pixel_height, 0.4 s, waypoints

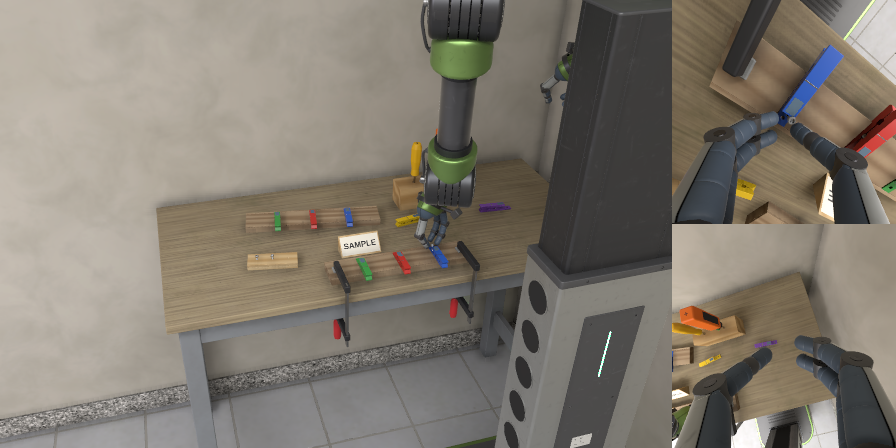R 572 677 1676, -8 87 49, 100 6 6, 25, tips 0 -22 145, 12 20 146, -12 21 146. L 239 993 1487, 3 100 3, -72 5 -69, 13, tips 0 16 145, 12 -14 147, -12 -14 147. Base. Camera 1038, 0 53 85, 100 1 0

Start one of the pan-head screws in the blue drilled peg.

R557098361500500500501t500500500i500499500m500500500 L429242045504448497499t500500500i500500500m500500500 B500500500
